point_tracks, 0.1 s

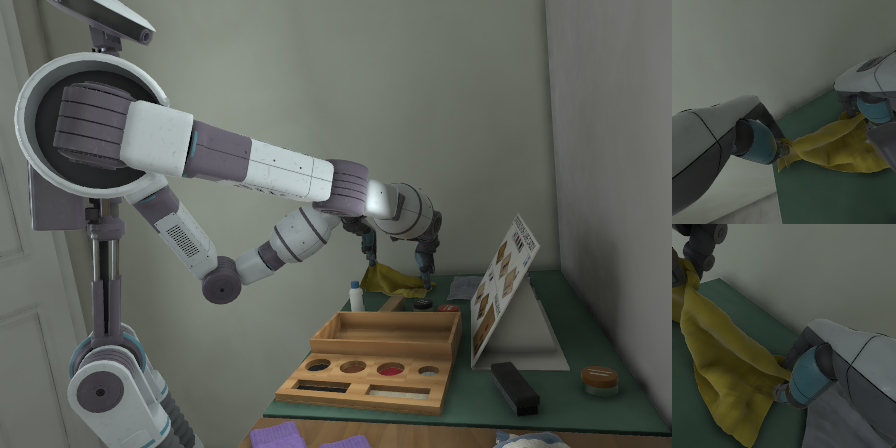R 305 191 1506, 15 98 15, 23 -18 96, 19, tips 21 31 153, 22 86 155, 8 54 92. L 118 127 1512, 18 97 13, -26 18 -95, 0, tips 22 -63 151, 23 -84 154, 9 -56 79. Base. Camera 475, -13 -98 -15
0: (422.3, 245.3, 1.488)
1: (426.5, 282.1, 1.487)
2: (426.9, 278.6, 1.524)
3: (0.021, 0.031, 0.153)
4: (0.022, 0.086, 0.155)
5: (0.008, 0.054, 0.092)
10: (364.2, 225.9, 1.496)
11: (369.8, 261.7, 1.503)
12: (370.9, 260.2, 1.522)
13: (0.022, -0.063, 0.151)
14: (0.023, -0.084, 0.154)
15: (0.009, -0.056, 0.079)
base: (0.000, 0.000, 0.000)

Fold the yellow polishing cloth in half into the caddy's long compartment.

0: (422.5, 244.5, 1.486)
1: (426.7, 281.4, 1.484)
2: (427.1, 277.7, 1.524)
3: (0.021, 0.027, 0.153)
4: (0.022, 0.089, 0.155)
5: (0.009, 0.055, 0.093)
10: (364.1, 226.0, 1.496)
11: (369.7, 261.8, 1.503)
12: (370.9, 260.2, 1.522)
13: (0.023, -0.068, 0.148)
14: (0.024, -0.078, 0.153)
15: (0.009, -0.056, 0.078)
